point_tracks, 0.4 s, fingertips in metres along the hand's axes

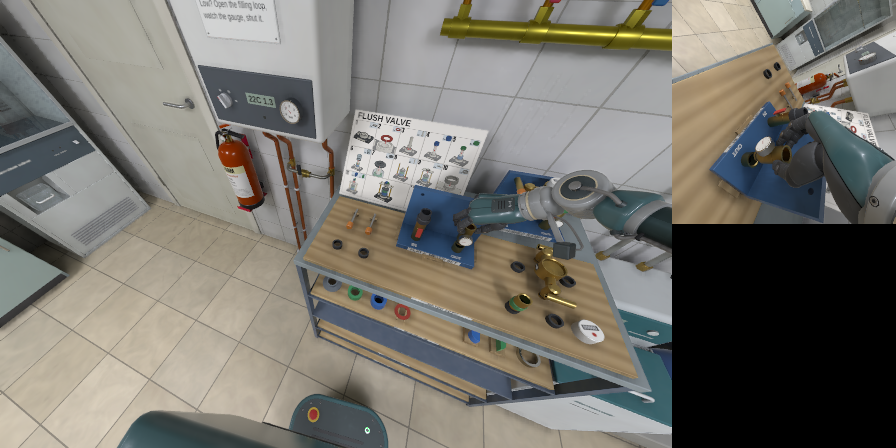R 353 14 588, 10 37 92, -96 -21 19, 21, tips 15 30 124, 23 64 124, 6 67 125, -10 43 56, -22 41 51. Base. Camera 1448, 0 -66 -75
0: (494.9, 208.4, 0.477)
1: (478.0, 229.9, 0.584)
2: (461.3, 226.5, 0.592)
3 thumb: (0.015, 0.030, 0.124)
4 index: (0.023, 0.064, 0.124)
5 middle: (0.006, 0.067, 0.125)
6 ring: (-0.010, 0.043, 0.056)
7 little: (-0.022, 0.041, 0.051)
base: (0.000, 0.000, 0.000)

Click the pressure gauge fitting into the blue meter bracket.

0: (496.0, 209.6, 0.482)
1: (475.9, 230.2, 0.590)
2: (465.4, 228.0, 0.595)
3 thumb: (0.017, 0.058, 0.112)
4 index: (0.021, 0.051, 0.120)
5 middle: (0.005, 0.050, 0.118)
6 ring: (-0.010, 0.044, 0.056)
7 little: (-0.021, 0.041, 0.052)
